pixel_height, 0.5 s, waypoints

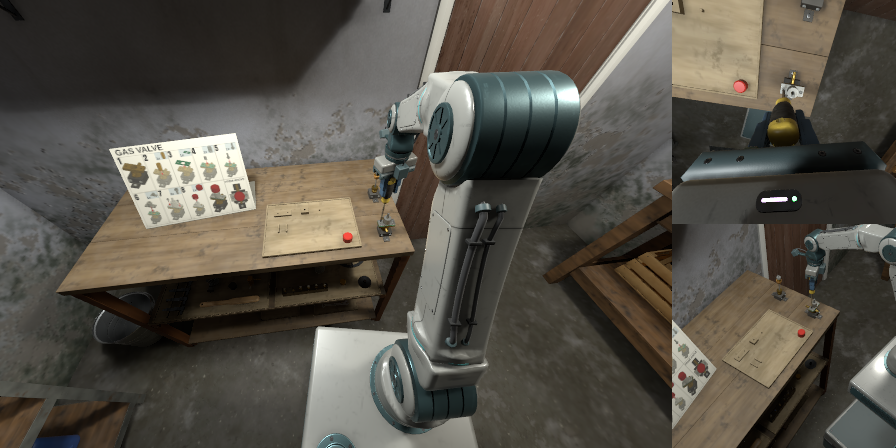R 165 470 532, 0 100 0, 93 0 38, 33. Camera 690, 0 77 64, 100 0 0

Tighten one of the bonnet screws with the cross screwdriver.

R386190217501643501491
